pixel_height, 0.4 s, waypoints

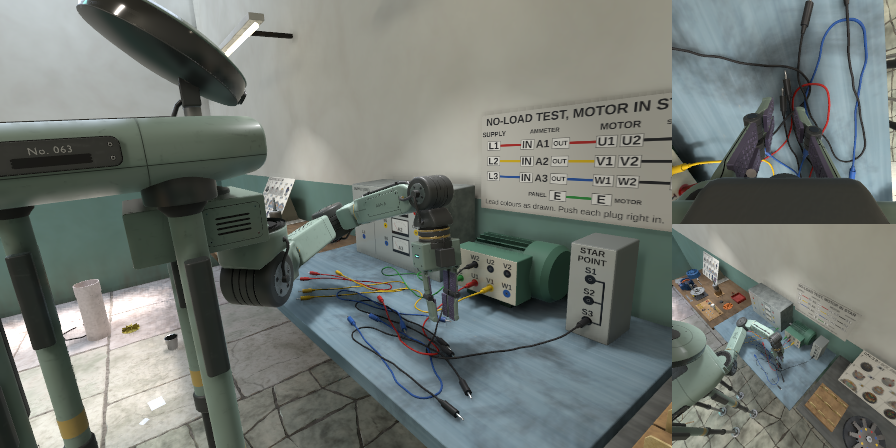R 189 357 667, 3 99 -16, -97 0 -23, 26. Base. Camera 437, -2 23 97, 100 8 0

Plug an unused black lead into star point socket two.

R445320066500498500495 B500500500
